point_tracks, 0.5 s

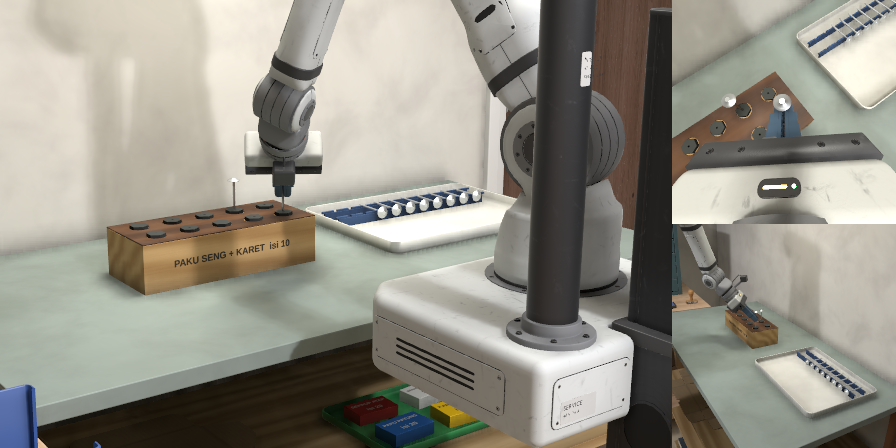R -81 -56 1707, -5 50 87, 100 -1 6, 2. Base. Camera 506, 0 -97 -26
0: (282.6, 142.6, 1.603)
1: (274.6, 186.6, 1.707)
2: (289.2, 186.5, 1.708)
base: (0.000, 0.000, 0.000)

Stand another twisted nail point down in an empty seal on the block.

0: (279.2, 133.5, 1.597)
1: (272.1, 178.3, 1.700)
2: (285.2, 178.2, 1.701)
